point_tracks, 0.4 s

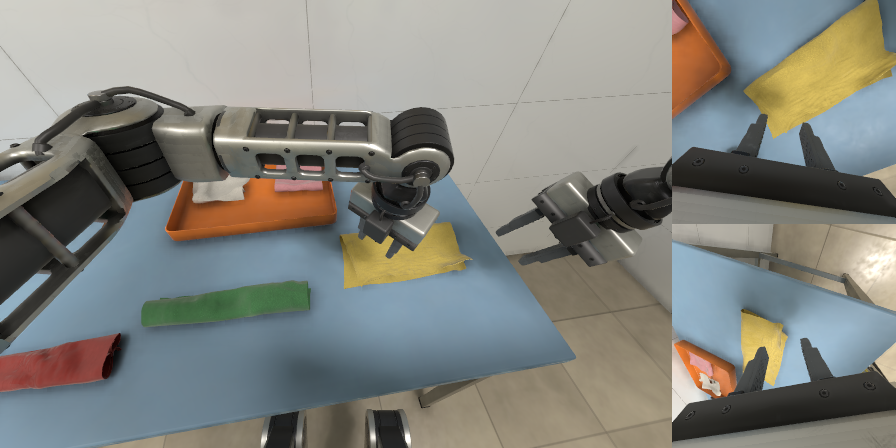R 296 33 422, -31 41 86, 54 82 -20, 46. L 71 29 440, -5 50 86, 79 55 -27, 46. Base. Head 0 49. Camera 442, 0 -66 -75
0: (604.5, 209.2, 0.320)
1: (502.7, 226.4, 0.429)
2: (530.0, 260.0, 0.416)
10: (394.4, 199.2, 0.337)
11: (393.2, 251.4, 0.431)
12: (361.0, 229.5, 0.449)
base: (0.000, 0.000, 0.000)
head: (0.000, 0.849)

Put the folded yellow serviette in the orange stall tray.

0: (619.8, 206.6, 0.318)
1: (509.7, 227.1, 0.419)
2: (539.2, 258.1, 0.413)
10: (407.3, 186.9, 0.352)
11: (407.7, 239.8, 0.445)
12: (371.4, 227.0, 0.458)
head: (-0.001, 0.850)
